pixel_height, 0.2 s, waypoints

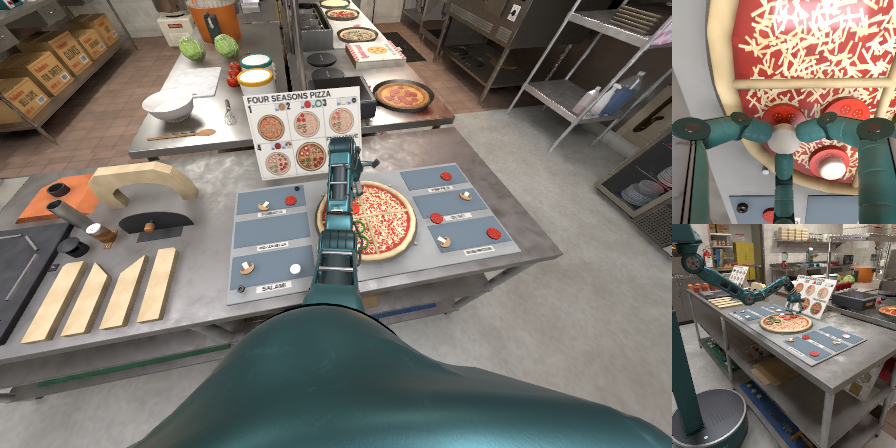R 39 604 566, -1 100 0, -34 0 -94, 26, tips 0 -21 136, 18 11 136, -18 10 136. Base. Head -10 55. Camera 650, 0 82 57, 100 0 0

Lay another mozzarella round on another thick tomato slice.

R346194033500500500505t500498500i503501501m497501501 B500500501 E500500
